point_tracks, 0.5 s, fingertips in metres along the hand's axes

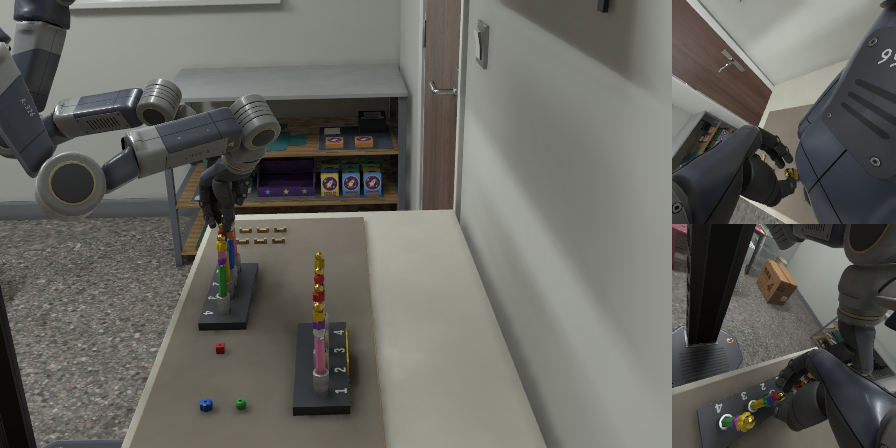R -207 -2 1350, 3 92 39, -62 -29 73, 17, tips 15 31 124, 23 63 125, 6 63 125, -10 40 66, -21 39 59. L -207 -48 1452, 3 92 40, -78 26 -56, 18, tips 15 -31 125, 24 -63 126, 6 -64 126, -10 -41 66, -21 -39 60. Base. Camera 1462, -3 -92 -39
0: (214.1, 158.4, 1.303)
1: (225.3, 224.9, 1.336)
2: (214.8, 218.9, 1.364)
3 thumb: (0.015, 0.031, 0.124)
4 index: (0.023, 0.063, 0.125)
5 middle: (0.006, 0.063, 0.125)
6 ring: (-0.010, 0.040, 0.066)
7 little: (-0.021, 0.039, 0.059)
10: (223.1, 138.9, 1.405)
11: (219.9, 200.9, 1.441)
12: (236.8, 196.1, 1.463)
13 thumb: (0.015, -0.031, 0.125)
14 index: (0.024, -0.063, 0.126)
15 middle: (0.006, -0.064, 0.126)
16 ring: (-0.010, -0.041, 0.066)
17 little: (-0.021, -0.039, 0.060)
base: (0.000, 0.000, 0.000)

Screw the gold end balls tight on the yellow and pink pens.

0: (214.2, 157.8, 1.304)
1: (225.3, 224.2, 1.338)
2: (215.0, 218.3, 1.364)
3 thumb: (0.015, 0.033, 0.124)
4 index: (0.023, 0.062, 0.125)
5 middle: (0.006, 0.060, 0.125)
10: (222.6, 139.1, 1.405)
11: (219.7, 201.0, 1.442)
12: (236.0, 196.4, 1.463)
13 thumb: (0.015, -0.033, 0.124)
14 index: (0.024, -0.060, 0.126)
15 middle: (0.006, -0.061, 0.126)
17 little: (-0.021, -0.039, 0.059)
